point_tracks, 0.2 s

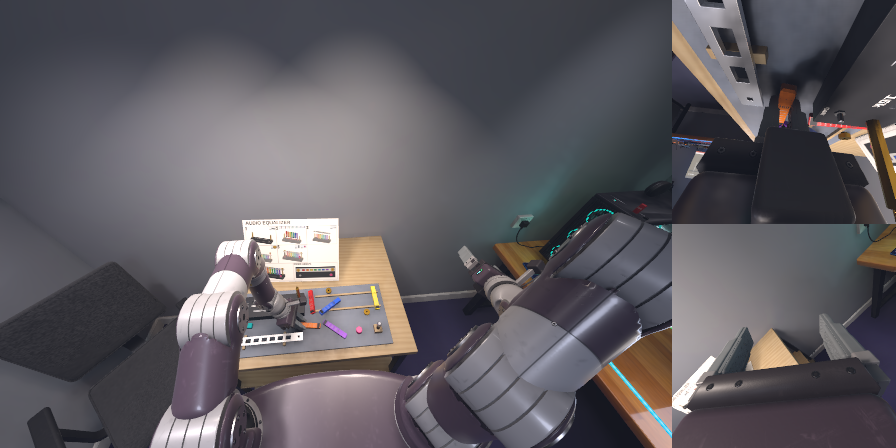R 410 108 644, 20 -33 92, 84 55 1, 94. L -136 396 886, 44 66 60, 4 -68 73, 17. Base. Camera 933, 0 -72 -70
0: (497.2, 284.9, 0.533)
1: (461.1, 249.8, 0.643)
2: (494.0, 271.3, 0.645)
10: (283.1, 310.0, 0.814)
11: (301.4, 318.5, 0.900)
12: (300.1, 327.8, 0.873)
base: (0.000, 0.000, 0.000)

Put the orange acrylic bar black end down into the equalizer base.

0: (497.3, 284.9, 0.533)
1: (461.1, 249.8, 0.643)
2: (494.0, 271.3, 0.645)
10: (281.4, 306.6, 0.794)
11: (299.5, 318.1, 0.873)
12: (298.6, 323.3, 0.859)
